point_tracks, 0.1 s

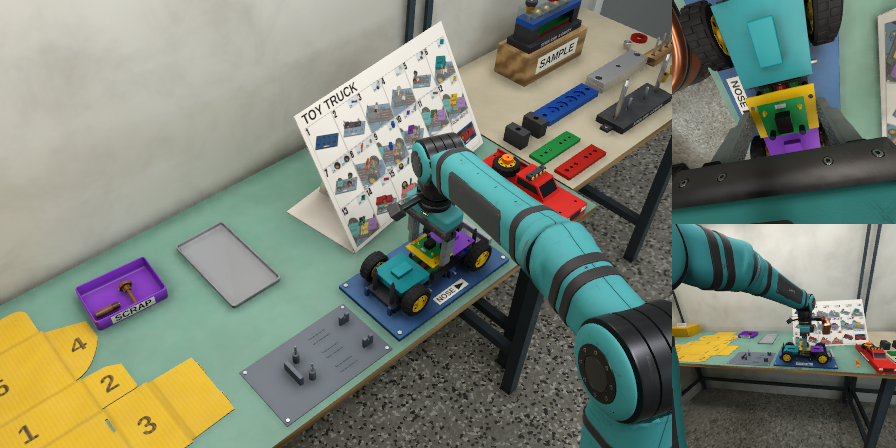R 184 46 1411, 1 72 70, -65 -53 55, 75. Camera 1098, -1 -72 -70
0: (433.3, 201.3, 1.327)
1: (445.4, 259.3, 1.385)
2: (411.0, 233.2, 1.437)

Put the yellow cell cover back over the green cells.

0: (432.5, 207.6, 1.339)
1: (442.3, 263.4, 1.399)
2: (412.5, 240.3, 1.445)
